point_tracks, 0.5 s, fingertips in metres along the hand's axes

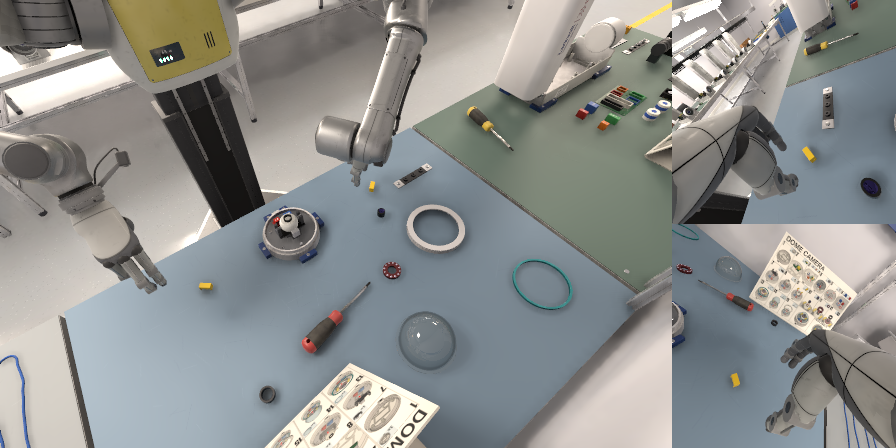R -365 78 657, 4 58 81, 58 65 -49, 82, tips 11 2 134, 26 100 135, 7 100 135, -11 43 71. L 66 -130 882, 5 57 82, -35 78 -52, 24, tips 14 -22 134, 16 -79 135, 7 -47 80, -11 -44 71. Base. Camera 705, -4 -59 -81
0: (110.7, 228.2, 0.559)
1: (138.8, 245.6, 0.682)
2: (155.0, 282.8, 0.632)
3 thumb: (0.011, 0.002, 0.134)
4 index: (0.026, 0.100, 0.135)
5 middle: (0.007, 0.100, 0.135)
6 ring: (-0.011, 0.043, 0.071)
10: (361.0, 137.0, 0.784)
11: (357.6, 179.1, 0.870)
12: (363.0, 167.2, 0.893)
13 thumb: (0.014, -0.022, 0.134)
14 index: (0.016, -0.079, 0.135)
15 middle: (0.007, -0.047, 0.080)
16 ring: (-0.011, -0.044, 0.071)
base: (0.000, 0.000, 0.000)

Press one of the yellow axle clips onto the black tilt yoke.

0: (110.6, 228.3, 0.559)
1: (138.7, 245.7, 0.681)
2: (154.9, 282.8, 0.631)
4 index: (0.026, 0.100, 0.136)
6 ring: (-0.011, 0.044, 0.071)
10: (364.8, 135.8, 0.791)
11: (361.8, 178.1, 0.876)
12: (365.3, 166.1, 0.901)
16 ring: (-0.011, -0.044, 0.072)
